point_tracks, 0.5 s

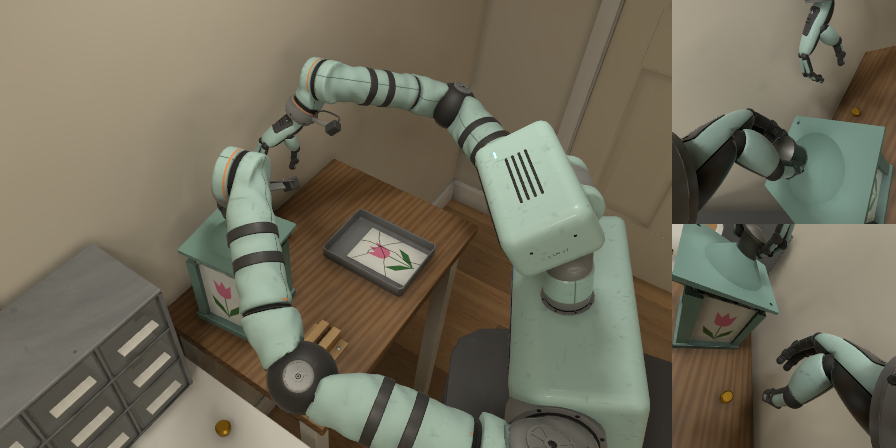R -113 -114 1194, 0 69 72, -97 18 -17, 38, tips 12 14 105, 20 65 105, 5 65 105. L -175 -15 1028, -2 67 74, 53 64 -56, 25, tips 13 -19 105, 18 -58 106, 3 -57 107. Base. Camera 990, 0 -69 -72
0: (273.8, 116.5, 1.107)
1: (292.7, 163.5, 1.198)
2: (264.2, 168.2, 1.189)
3: (0.012, 0.014, 0.105)
4: (0.020, 0.065, 0.105)
5: (0.005, 0.065, 0.105)
10: (225.1, 162.4, 0.939)
11: (239.2, 222.7, 1.016)
12: (227.8, 206.2, 1.041)
13: (0.013, -0.019, 0.105)
14: (0.018, -0.058, 0.106)
15: (0.003, -0.057, 0.107)
base: (0.000, 0.000, 0.000)

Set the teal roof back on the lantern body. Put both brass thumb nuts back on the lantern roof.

0: (273.7, 116.2, 1.108)
1: (292.6, 163.2, 1.199)
2: (264.0, 167.9, 1.189)
5: (0.005, 0.064, 0.105)
10: (225.1, 163.7, 0.939)
11: (236.7, 220.6, 1.020)
12: (229.1, 209.5, 1.037)
13: (0.013, -0.024, 0.104)
14: (0.018, -0.054, 0.106)
15: (0.003, -0.055, 0.106)
